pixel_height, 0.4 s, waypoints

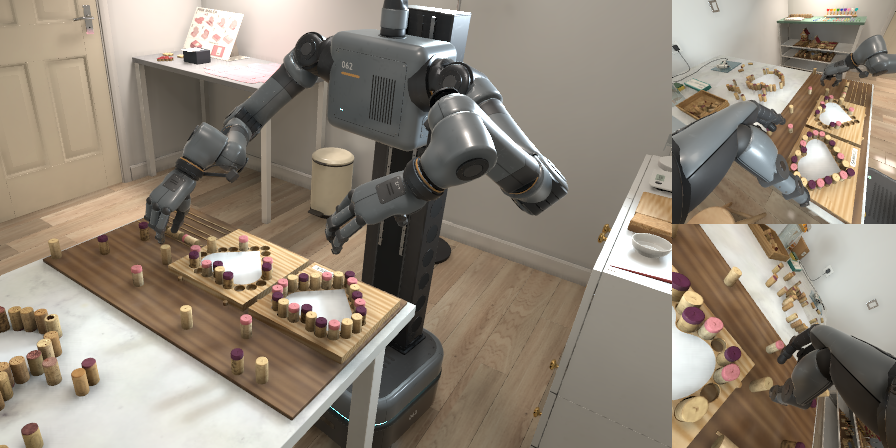R -346 580 1004, -25 97 6, -43 -6 -90, 21, tips 16 21 124, 26 72 125, 6 44 75, -13 40 67. L 76 393 738, -2 86 50, 97 -10 22, 96, tips 17 13 122, 29 -106 123, 6 -107 125, -18 -107 121. Base. Camera 675, 3 47 88, 100 -6 0

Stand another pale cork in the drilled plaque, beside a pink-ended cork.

R162236077500497500501t500499500i500500500m500500500r500500500 L367224282 B500500500
